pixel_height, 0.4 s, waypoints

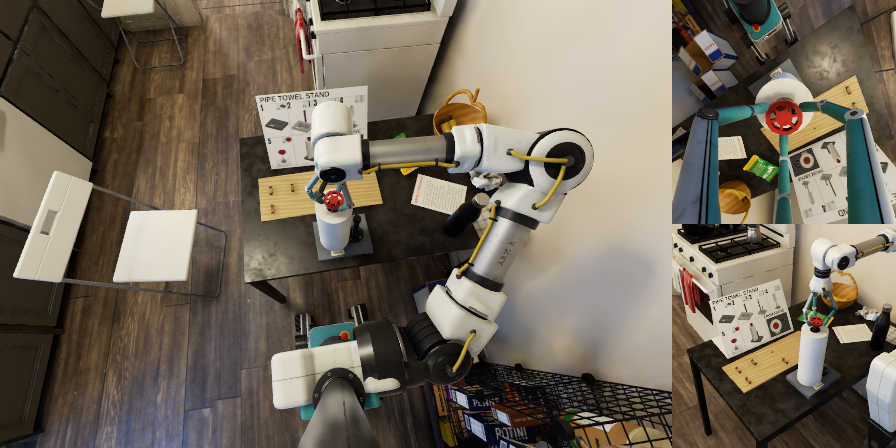R -8 722 362, 0 100 0, -61 0 79, 51, tips 0 -32 199, 28 16 199, -28 16 199. Camera 1076, 0 93 37, 100 0 0

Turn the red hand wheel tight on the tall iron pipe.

R333198354500623500485t500510498i486493497m514492497
